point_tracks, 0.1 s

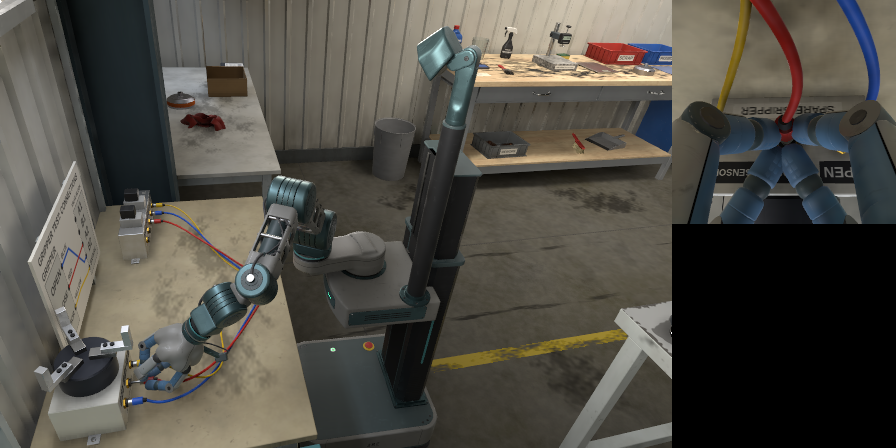R -411 328 999, -72 63 28, -34 3 -94, 5, tips 0 -16 154, 20 0 157, 0 8 151, -10 0 152. Base. Camera 928, 7 -83 -56
0: (180.2, 343.1, 0.966)
1: (149.6, 372.3, 1.011)
2: (141.4, 376.1, 0.988)
3: (0.000, -0.016, 0.154)
4: (0.020, 0.000, 0.157)
5: (0.000, 0.008, 0.151)
6: (-0.010, 0.000, 0.152)
base: (0.000, 0.000, 0.000)

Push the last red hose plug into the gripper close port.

0: (174.6, 343.7, 0.964)
1: (143.2, 373.2, 1.007)
2: (136.5, 376.3, 0.988)
3: (0.000, 0.008, 0.139)
4: (-0.021, 0.000, 0.126)
5: (0.000, -0.019, 0.129)
6: (0.019, 0.000, 0.129)
